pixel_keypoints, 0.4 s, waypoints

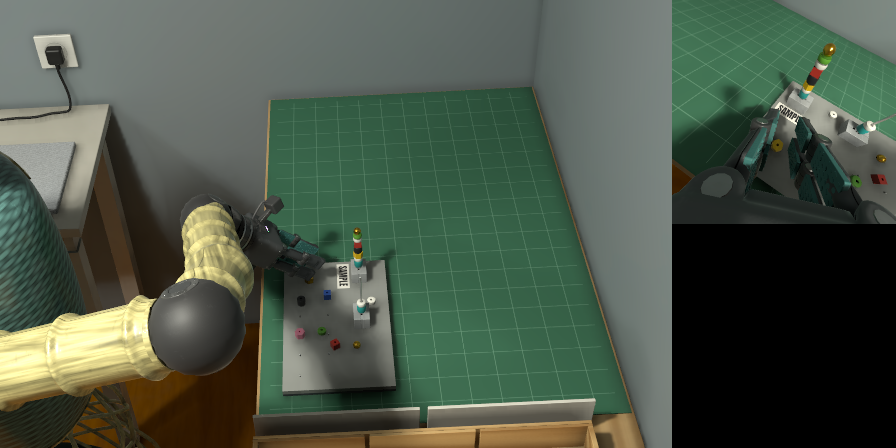R -54 67 1780, 71 32 63, 34 62 -70, 24. Camera 1315, -4 -74 -67

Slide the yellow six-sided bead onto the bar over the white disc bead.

R425535510
